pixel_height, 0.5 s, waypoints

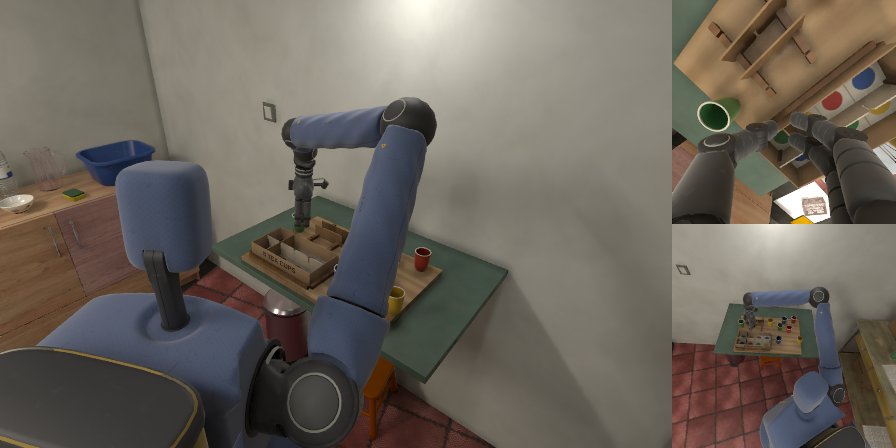R -109 670 1203, -7 100 4, 11 4 -99, 13, tips 0 -19 177, 15 17 178, -15 17 178. Camera 803, 1 49 87, 100 -2 0

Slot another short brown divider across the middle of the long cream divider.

R318215136489567498501t500500500i500500500m500500500
